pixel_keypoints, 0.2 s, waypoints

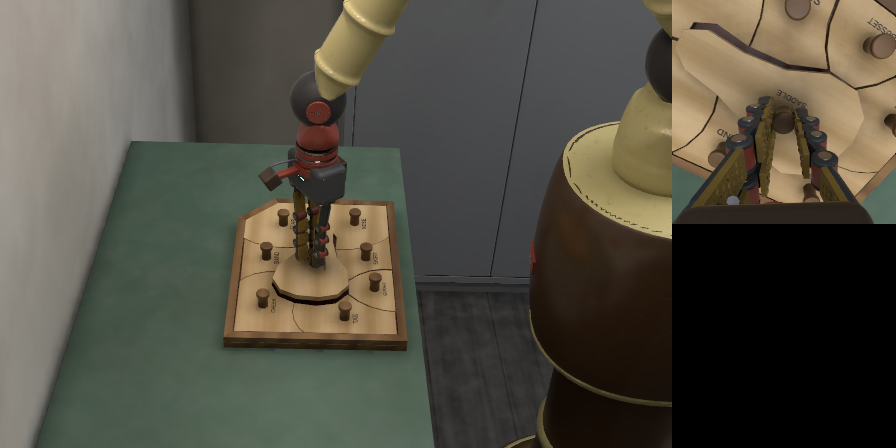R -36 43 1542, -4 81 59, 56 51 -66, 18. Base. Camera 1017, 4 -80 -59

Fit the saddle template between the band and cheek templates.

R480450501475536498480547505 B500499500
